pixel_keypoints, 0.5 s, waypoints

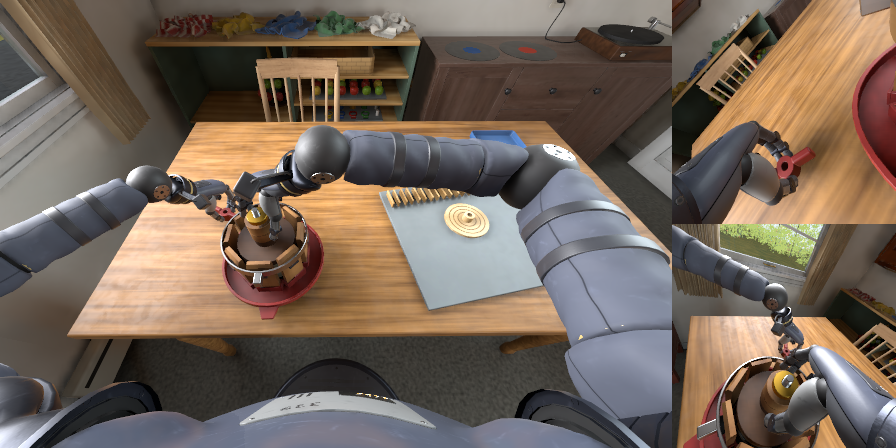R -149 -4 473, -23 72 66, -73 -57 36, 68, tips 15 6 124, 24 88 126, 6 89 125, -10 40 66, -21 39 60. L -314 -34 692, 0 60 80, -41 73 -55, 23, tips 15 -24 124, 24 -63 125, 6 -63 125, -10 -43 56, -22 -42 51. Base. Camera 568, 0 -60 -80

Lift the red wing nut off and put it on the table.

R428421515438517515412481510t500500500i500500500m500499500r500500500l500500500 L373435500387486505394476493t502480494i498511496m500509496r500500500l500500501 B500500500
